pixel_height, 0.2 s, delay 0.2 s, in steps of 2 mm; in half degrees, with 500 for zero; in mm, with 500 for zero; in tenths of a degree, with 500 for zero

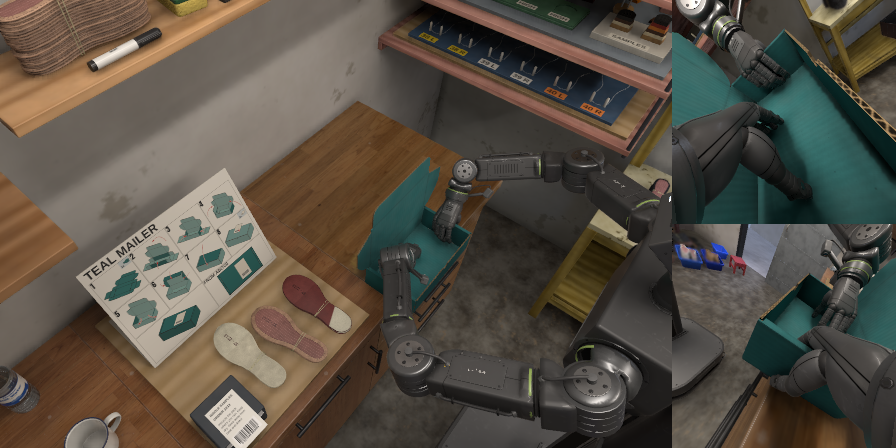R 342 1155 844, 15 98 -14, -62 -2 -79, 10, tips 13 27 105, 17 51 105, 3 49 105, -11 46 102, -24 47 92. L 214 1160 740, 1 100 4, -49 3 -87, 81, tips 12 11 102, 18 -89 104, 3 -91 105, -11 -90 102, -23 -88 86. Base. Camera 2082, 1 79 61, 100 -1 0

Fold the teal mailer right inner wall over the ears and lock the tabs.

R450235465498500497508t499496500i500505500m500506500r500506500l501508500 L411261478500500498475t500482503i500515501m501515501r500516500l500509504 B500500500
